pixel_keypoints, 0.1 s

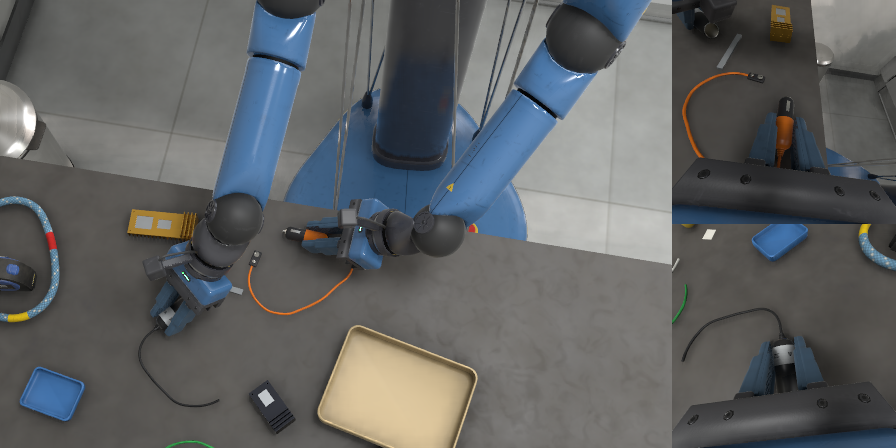R -250 140 1254, -51 67 55, -64 -72 28, 27. L -32 20 1300, -77 5 63, 23 -91 35, 22. Base. Camera 1240, 0 -36 -93

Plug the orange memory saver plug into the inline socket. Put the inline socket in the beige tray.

R367559496336644499328629493 L541511496480507493477525499 B500500500
